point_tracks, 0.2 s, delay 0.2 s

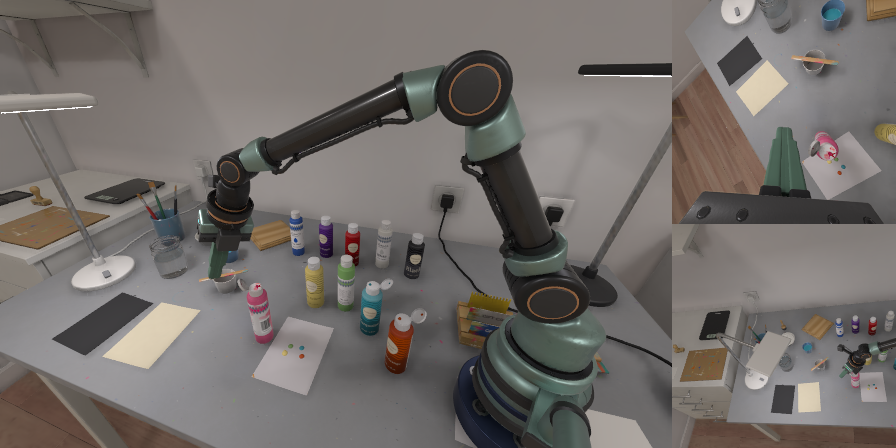R -231 90 520, -39 74 54, 82 2 57, 0. Camera 533, 0 -87 -49
0: (224.8, 223.9, 0.455)
1: (208.2, 270.8, 0.515)
2: (219.4, 269.9, 0.526)

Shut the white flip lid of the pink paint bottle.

0: (228.4, 235.8, 0.465)
1: (211.0, 280.2, 0.525)
2: (222.2, 279.2, 0.536)
